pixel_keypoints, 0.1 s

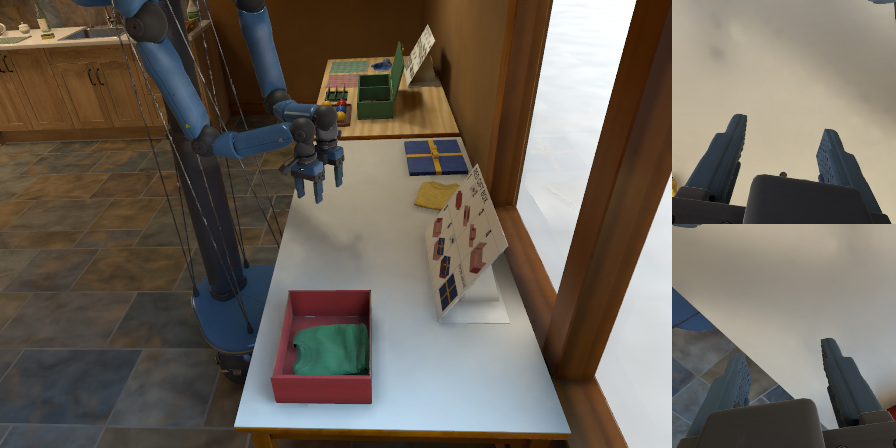R -83 -90 1528, 6 82 56, 84 26 -48, 60. L -20 -148 1606, 6 82 56, -84 -26 48, 59. Base. Camera 974, -6 -82 -56

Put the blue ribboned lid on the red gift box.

R469407499463452500483461500 L491385500 B493533487
